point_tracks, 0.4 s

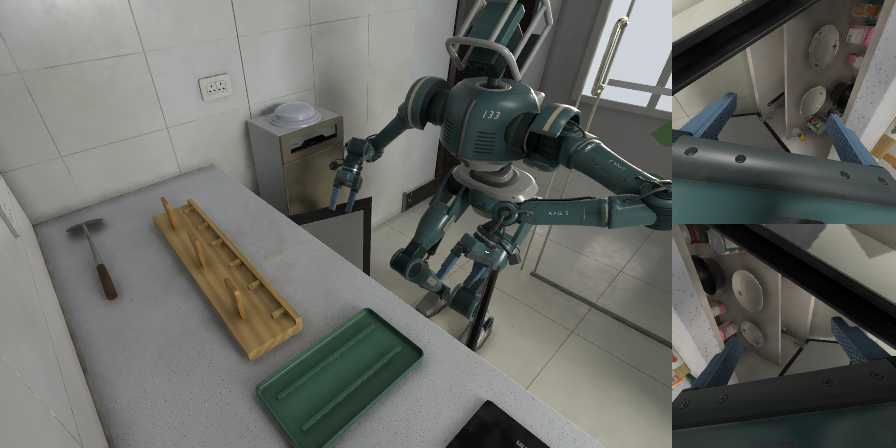R 16 -55 1289, -27 96 10, 46 4 89, 110. L 312 143 994, -50 81 31, -77 -26 -58, 110. Base. Camera 1057, -3 -81 -58
0: (349.5, 172.3, 1.277)
1: (330.9, 205.2, 1.231)
2: (348.1, 208.1, 1.346)
10: (482.7, 241.2, 0.957)
11: (439.1, 273.2, 0.956)
12: (468.4, 281.8, 1.031)
base: (0.000, 0.000, 0.000)

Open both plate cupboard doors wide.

0: (341.4, 164.5, 1.326)
1: (321.5, 196.0, 1.291)
2: (341.1, 198.4, 1.402)
10: (509.0, 247.8, 0.933)
11: (467.1, 283.9, 0.929)
12: (493.9, 288.5, 1.009)
